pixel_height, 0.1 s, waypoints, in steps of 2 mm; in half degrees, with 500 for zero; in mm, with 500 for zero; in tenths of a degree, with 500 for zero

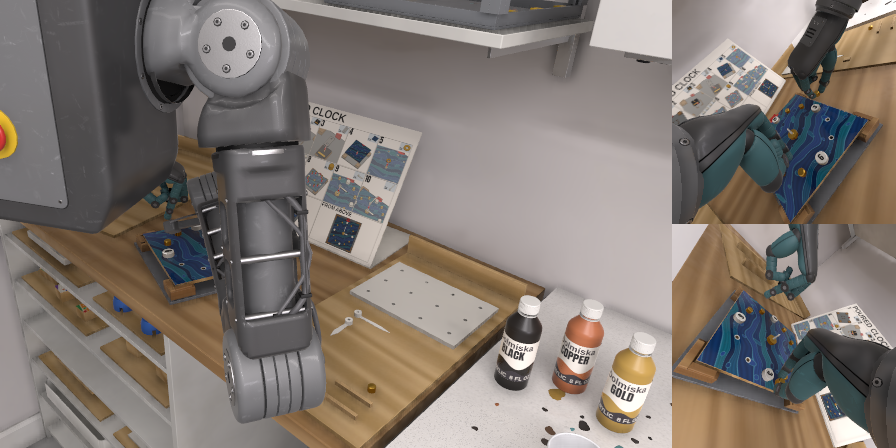R -164 547 949, 21 96 19, -27 -13 95, 2, tips 15 34 124, 17 57 126, 7 45 64, -10 42 56. L -302 517 1037, 1 100 0, -98 1 -19, 0, tips 21 -44 80, 18 -46 124, 7 -44 74, -10 -40 66. Base. Camera 1522, 3 45 89, 100 -6 0

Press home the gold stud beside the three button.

R209253483500496499498t501510497i501491497m500500500r500500500 L165212502500500501500t500500500i499498500m500500500r500500501 B500500500
